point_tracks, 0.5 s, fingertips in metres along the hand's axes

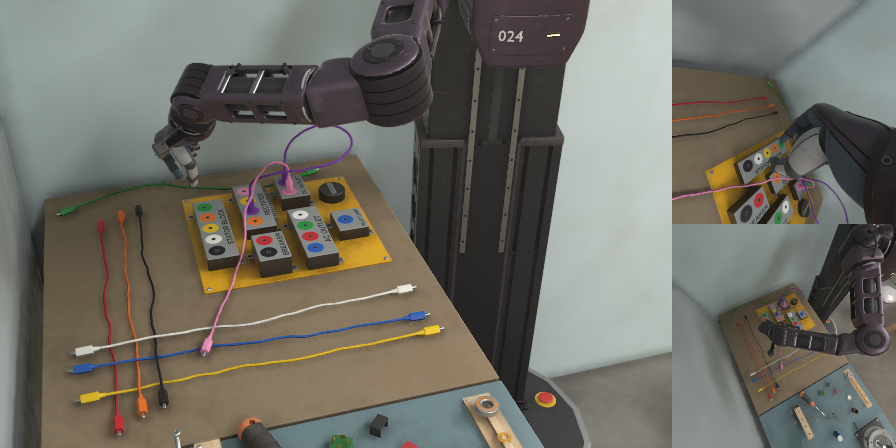R -228 -71 1263, 15 74 65, -70 -39 60, 13, tips 13 21 104, 12 58 105, 6 37 62, -8 34 56, -18 33 50. Base. Camera 829, -1 -84 -55
0: (161.2, 110.1, 1.185)
1: (190.4, 180.1, 1.253)
2: (177.3, 172.3, 1.273)
3 thumb: (0.013, 0.021, 0.104)
4 index: (0.012, 0.058, 0.105)
5 middle: (0.006, 0.037, 0.062)
6 ring: (-0.008, 0.034, 0.056)
7 little: (-0.018, 0.033, 0.050)
base: (0.000, 0.000, 0.000)

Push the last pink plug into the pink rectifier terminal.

0: (161.8, 111.2, 1.181)
1: (188.2, 185.0, 1.242)
2: (180.3, 175.1, 1.267)
3 thumb: (0.014, 0.021, 0.104)
6 ring: (-0.008, 0.034, 0.055)
